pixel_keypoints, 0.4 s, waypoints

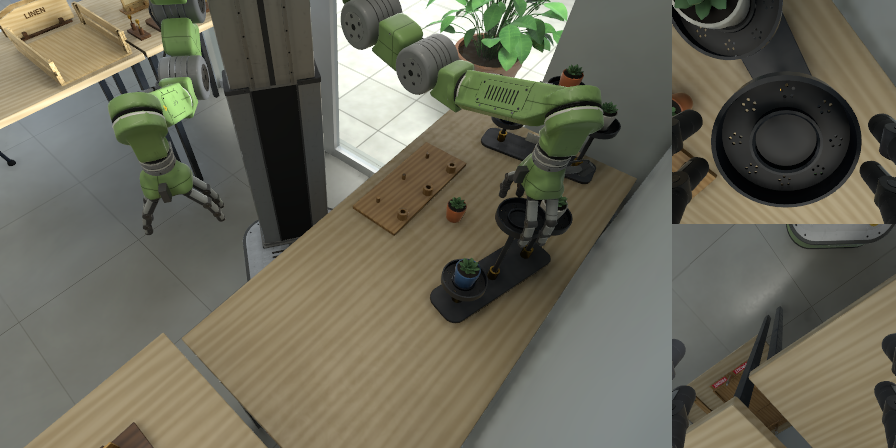R -318 -16 898, 2 62 79, 97 -19 12, 126, tips 18 -74 147, 18 74 147, -18 74 147, -18 -74 147. L 378 -19 870, 2 62 78, 6 78 -62, 111, tips 19 64 146, 18 -63 147, -18 -62 147, -18 64 147. Base. Camera 930, -2 -62 -79

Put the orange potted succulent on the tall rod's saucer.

R330427500313497500384477500 L709386475699494474676419481t500500501i500499500m500499500r500500500 B500500500
